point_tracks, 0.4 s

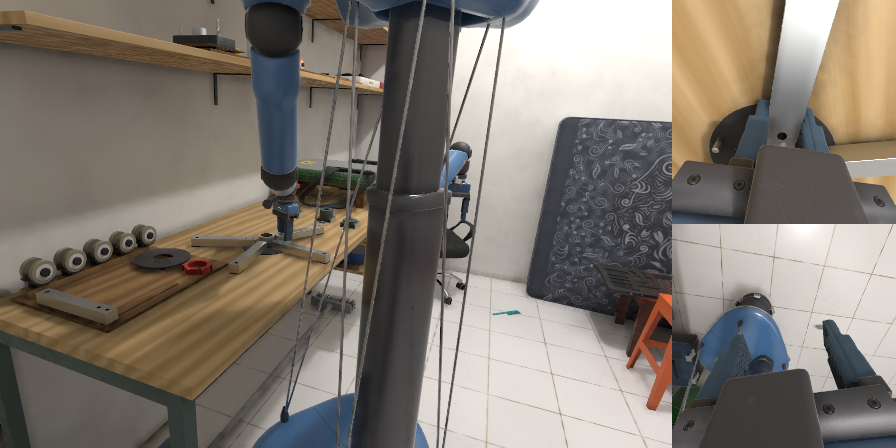R 409 -29 1415, -5 96 28, 100 6 -1, 76. L -183 43 1428, -6 96 28, 66 25 -71, 30. Base. Camera 483, 5 -96 -29
0: (454.6, 181.6, 1.381)
1: (436.4, 214.1, 1.416)
2: (463.5, 215.6, 1.415)
10: (284.7, 202.4, 1.394)
11: (288.0, 236.8, 1.410)
12: (280.1, 233.0, 1.445)
base: (0.000, 0.000, 0.000)

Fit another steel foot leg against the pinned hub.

0: (454.6, 181.5, 1.381)
1: (436.5, 214.1, 1.416)
2: (463.5, 215.6, 1.414)
10: (284.5, 204.3, 1.396)
11: (285.6, 237.4, 1.423)
12: (282.4, 235.9, 1.437)
